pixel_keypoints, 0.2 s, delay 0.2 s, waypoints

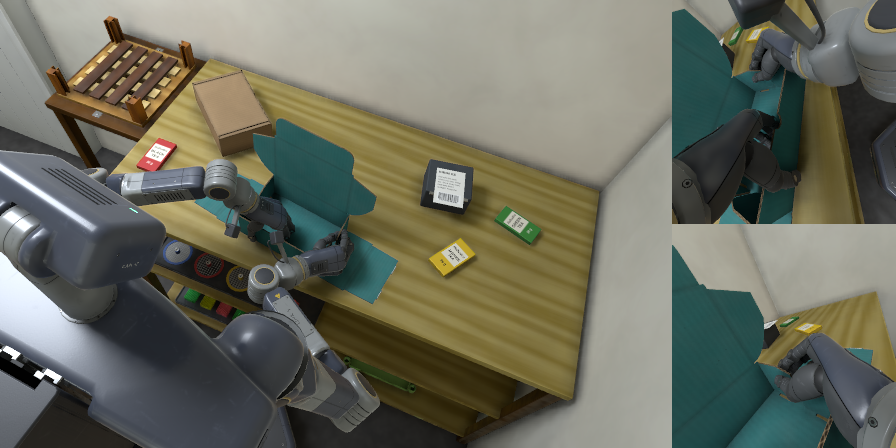R 10 28 1167, 30 -50 81, 95 11 -28, 0, tips 16 41 123, 21 55 126, 4 50 123, -12 47 122, -28 49 109. L -167 36 1184, -18 53 82, -98 -4 -20, 52, tips 15 -10 124, 21 -76 125, 4 -79 125, -12 -75 122, -27 -77 109. Base. Camera 1053, 7 -53 -85

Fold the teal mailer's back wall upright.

R487559505498516503506517503t503533481i497470484m501490494r500501500l500501500 L437482505416520503448522505t499499500i500498500m500500500r500501500l500500500 B499500500
